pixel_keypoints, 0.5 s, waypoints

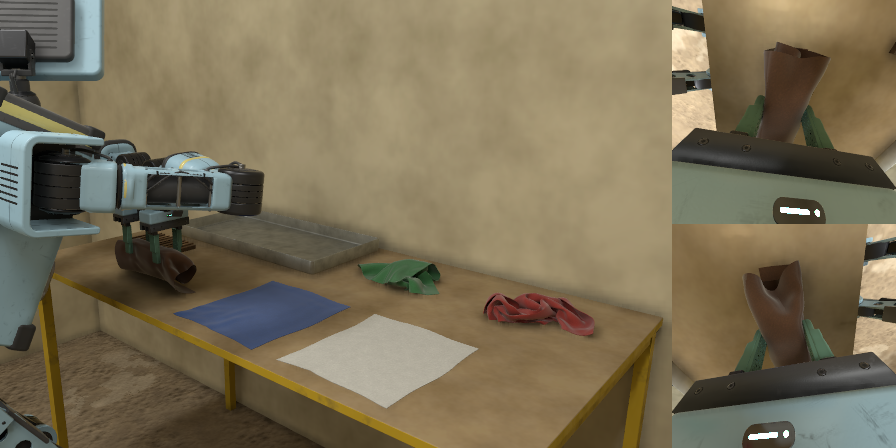R -418 78 1572, 0 97 26, -65 20 -73, 50. L -509 57 1645, -1 97 25, 65 -18 74, 50. Base. Camera 1366, 1 -97 -26

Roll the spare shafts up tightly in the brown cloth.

R337454508350520506329528510 L309443507323507505302514509 B500500500
